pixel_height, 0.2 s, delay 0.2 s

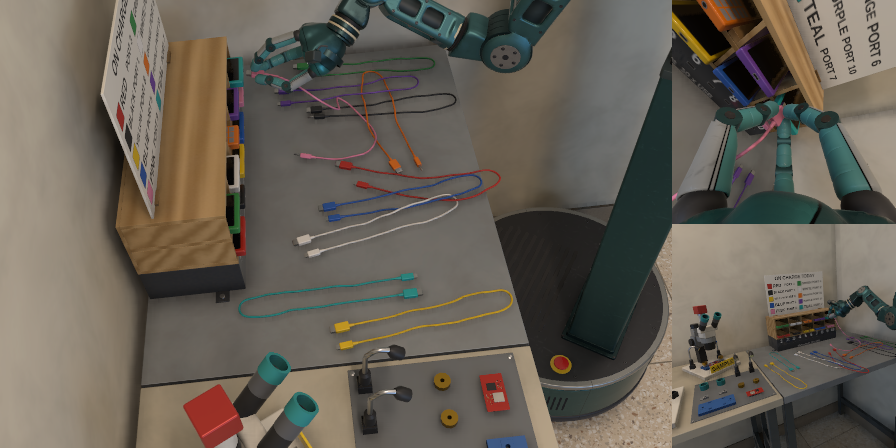R -192 873 1060, -95 31 -6, -22 -48 85, 9, tips 0 -16 152, 6 4 152, -13 8 154. Base. Camera 1058, -5 78 62, 100 6 0

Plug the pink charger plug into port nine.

R267100094500499495491t500510495i500500500m511494495 B500500500
